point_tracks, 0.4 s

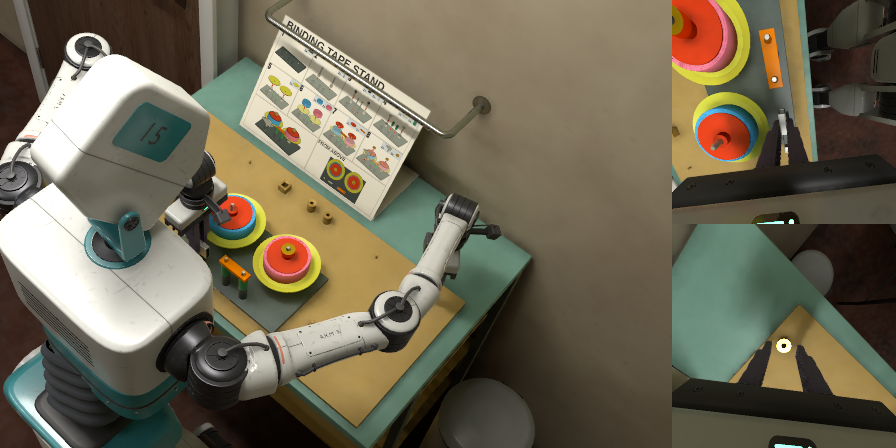R 210 124 1812, -11 57 81, -10 81 -58, 45. L -290 41 1757, -11 56 82, -64 59 -49, 11. Base. Camera 1574, 11 -57 -82
0: (443.4, 250.3, 1.715)
1: (432.1, 267.7, 1.831)
2: (431.1, 293.2, 1.793)
10: (195.8, 209.8, 1.658)
11: (191.9, 246.8, 1.749)
12: (202.4, 238.1, 1.764)
base: (0.000, 0.000, 0.000)

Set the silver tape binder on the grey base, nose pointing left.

0: (443.1, 252.2, 1.721)
1: (431.8, 269.5, 1.838)
2: (430.8, 294.9, 1.800)
10: (195.9, 212.1, 1.665)
11: (192.9, 248.3, 1.757)
12: (201.7, 240.9, 1.769)
